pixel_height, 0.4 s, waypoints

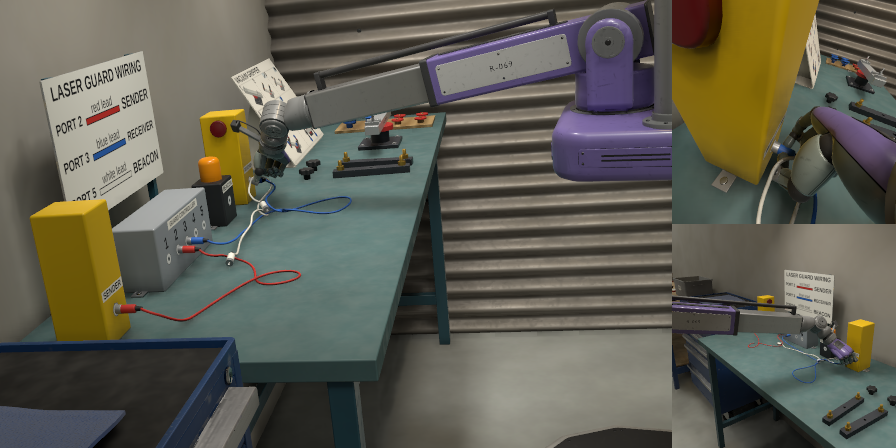R -246 487 1989, -42 91 7, 16 0 99, 0, tips 18 37 104, 19 59 103, 7 32 72, -8 29 65, -17 31 57. Base. Camera 527, -3 29 96, 99 11 0

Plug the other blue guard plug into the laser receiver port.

R256184040500500500508t500490501i499509502m500503512r499502512l499501512 B500500500
